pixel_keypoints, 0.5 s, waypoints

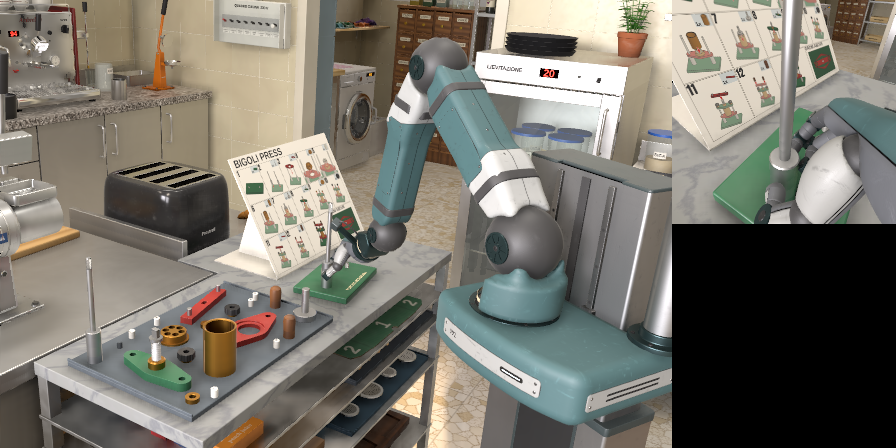R -25 108 1568, -65 67 36, 18 -33 93, 19, tips 17 23 106, 17 71 108, 6 44 74. Base. Camera 670, 6 -94 -33

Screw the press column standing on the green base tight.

R513506500489576502489565498t500500501m500500500 B500500500
